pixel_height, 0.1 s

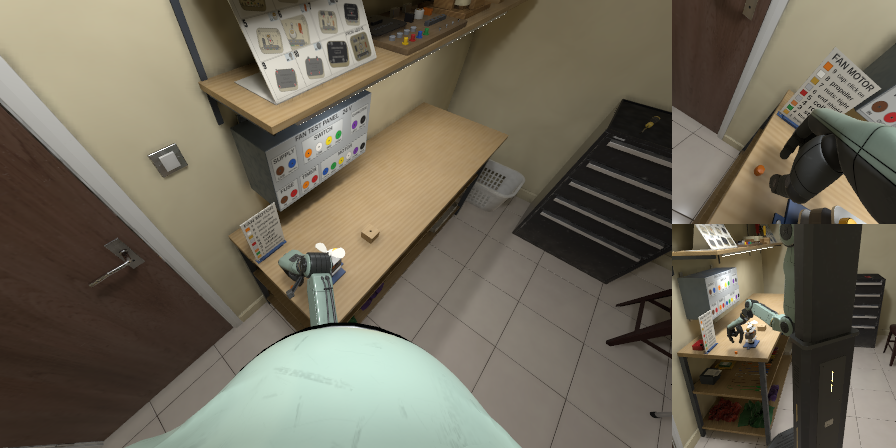R -153 867 425, 0 100 0, -71 0 70, 16, tips 20 31 148, 20 81 150, 8 52 89, -13 49 79. Base. Head 5 52. Camera 956, 0 79 62, 100 0 0

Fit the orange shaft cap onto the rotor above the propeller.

R293281061500496501501t500499500i500500500m500500500r500500500 E501500
